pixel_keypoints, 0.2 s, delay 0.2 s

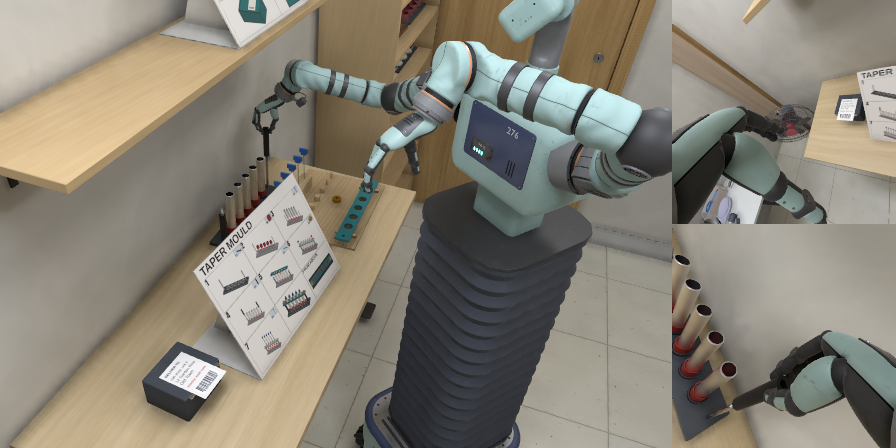R -210 -282 1732, -8 79 60, -99 1 -14, 10, tips 13 28 104, 18 49 105, 3 51 105. L 92 -78 952, -4 79 61, 86 -28 43, 81, tips 13 10 103, 18 -89 104, 3 -90 105. Base. Camera 1067, 5 -79 -61

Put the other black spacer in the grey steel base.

R430312506434366505427366506t501512496i499492497m500495498 L562329500578417500529439500 B500500500
